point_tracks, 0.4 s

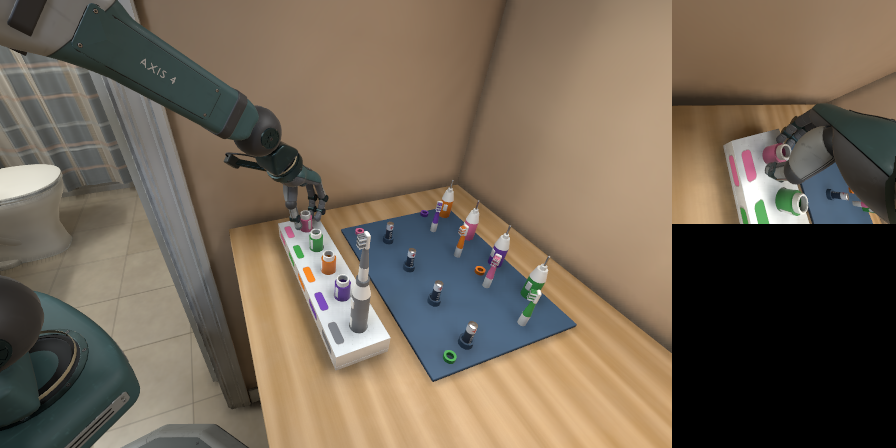R -63 -12 704, 4 88 48, 57 -41 71, 33, tips 15 23 125, 22 71 126, 4 71 126. Base. Camera 485, 2 -79 -61
0: (300.3, 162.4, 0.646)
1: (296.9, 222.5, 0.685)
2: (312.9, 212.4, 0.723)
3: (0.015, 0.023, 0.125)
4: (0.022, 0.071, 0.126)
5: (0.004, 0.071, 0.126)
base: (0.000, 0.000, 0.000)

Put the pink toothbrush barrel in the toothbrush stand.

0: (288.9, 163.3, 0.652)
1: (298.8, 223.7, 0.683)
2: (309.9, 211.8, 0.725)
3: (0.016, 0.022, 0.124)
